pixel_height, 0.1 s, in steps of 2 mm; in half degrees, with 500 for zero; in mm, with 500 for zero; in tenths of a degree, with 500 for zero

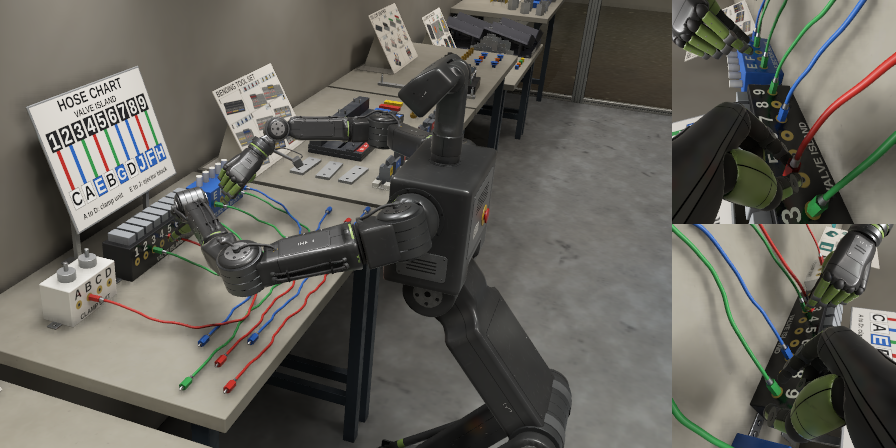R -246 853 1940, -47 86 18, -36 0 -93, 13, tips 15 27 124, 15 67 125, 7 43 74, -10 41 66, -21 39 59. L -357 876 1747, -60 76 26, -36 4 -93, 2, tips 16 -34 125, 16 -58 126, 7 -45 62, -10 -43 56, -22 -42 51. Base. Camera 1804, 2 43 90, 100 -5 0

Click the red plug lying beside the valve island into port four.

R229197475t500501500i500500500m500500500r500500499l501500499 L174237460502498502498t501489497i501512496m500501501r500500500l500500500 B500500500
